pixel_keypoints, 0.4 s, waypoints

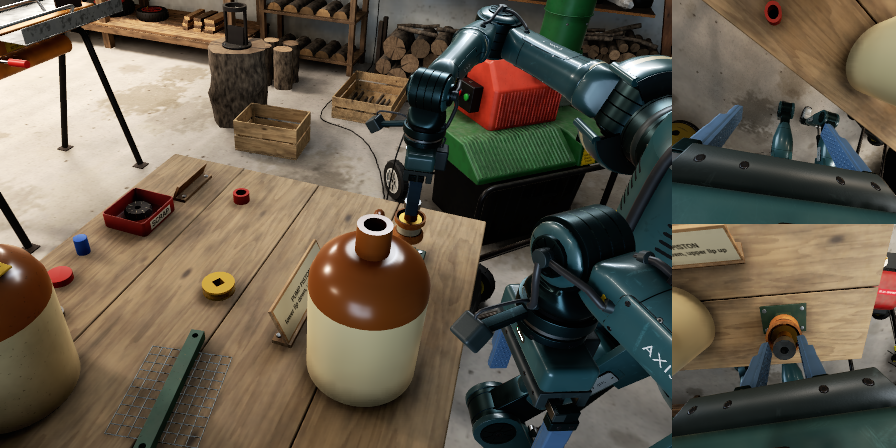R 137 -40 946, -5 80 59, 17 -58 80, 37. L 189 187 551, -4 81 58, -7 -59 81, 110. Base. Camera 665, 4 -81 -58

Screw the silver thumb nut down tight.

R585375500582472512568457488 B500500500
